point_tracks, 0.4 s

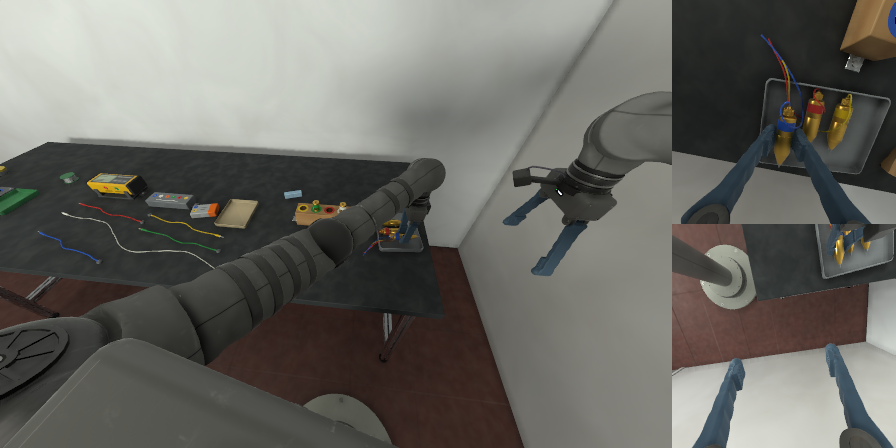R 418 43 493, 0 70 72, 10 -71 69, 124. L 233 39 773, 0 68 73, 2 -73 68, 24. Camera 628, 0 -70 -72
0: (565.0, 200.6, 0.406)
1: (542.6, 270.7, 0.443)
2: (510.4, 219.4, 0.542)
10: (411.5, 209.1, 0.685)
11: (401.6, 229.5, 0.787)
12: (403.8, 239.3, 0.758)

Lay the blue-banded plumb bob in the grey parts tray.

10: (409.7, 214.5, 0.700)
11: (400.8, 236.3, 0.795)
12: (401.8, 240.8, 0.782)
